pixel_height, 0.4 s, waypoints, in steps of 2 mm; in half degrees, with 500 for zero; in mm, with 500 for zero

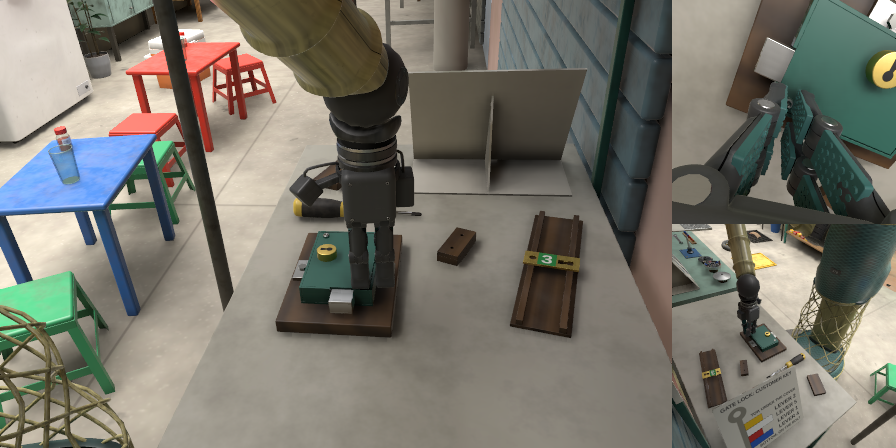R 12 415 573, -1 100 1, 2 -1 100, 8. Camera 1276, -4 52 85, 100 8 0

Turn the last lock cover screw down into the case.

R369265431500445500515
